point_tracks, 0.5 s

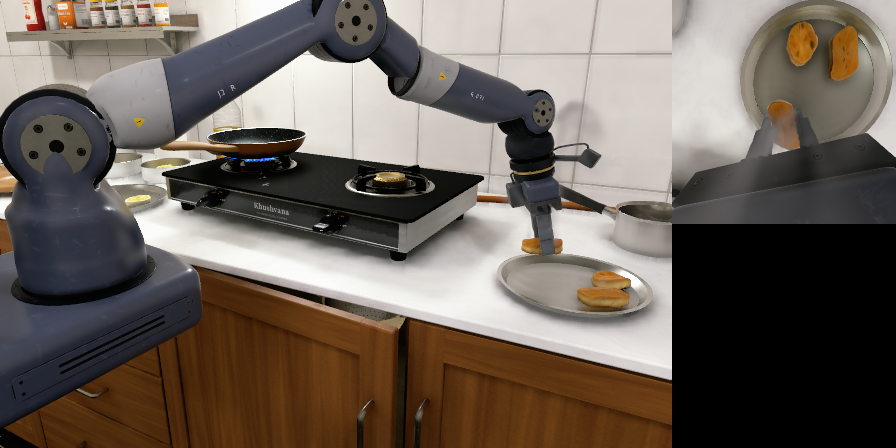R 353 32 885, 25 92 29, -12 33 -94, 31. Base. Camera 1242, -1 -95 -33
0: (533.4, 174.6, 0.850)
1: (539.6, 236.6, 0.909)
2: (547.4, 247.5, 0.861)
base: (0.000, 0.000, 0.000)

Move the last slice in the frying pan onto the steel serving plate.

0: (530.8, 196.0, 0.862)
1: (536.3, 254.0, 0.927)
2: (546.1, 269.4, 0.866)
